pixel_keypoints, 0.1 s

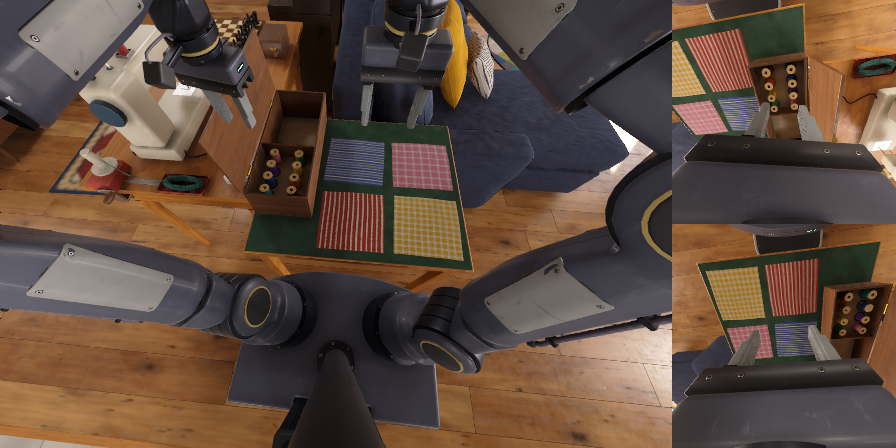R 91 -185 390, 0 44 90, -100 -9 4, 70. L -190 -206 435, 3 36 93, -95 -28 14, 41. Base. Head 6 64. Camera 655, 0 -43 -90

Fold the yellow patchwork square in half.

R595269607588371580555367577 L366241500388335500416345500 B500500500
